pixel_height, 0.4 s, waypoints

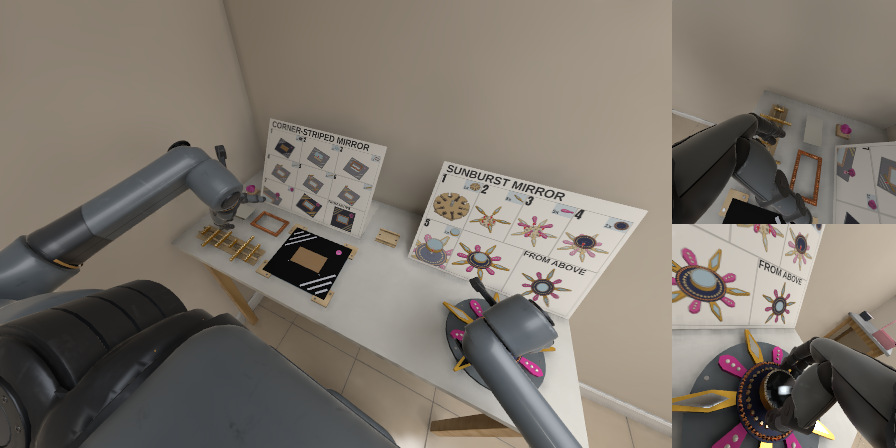R 381 567 168, -2 100 2, 98 2 18, 51, tips 16 11 123, 26 79 125, 6 78 124, -14 43 56. L -256 447 469, 32 71 63, 89 -45 6, 96, tips 17 13 122, 29 -106 123, 6 -107 125, -18 -107 121. Base. Camera 613, 0 74 67, 100 0 0

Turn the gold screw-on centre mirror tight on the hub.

R501335045500500500486t505515499i499493500m500495499r500500500 L243206164500500500500t500500500i500500500m500500500 B500500500
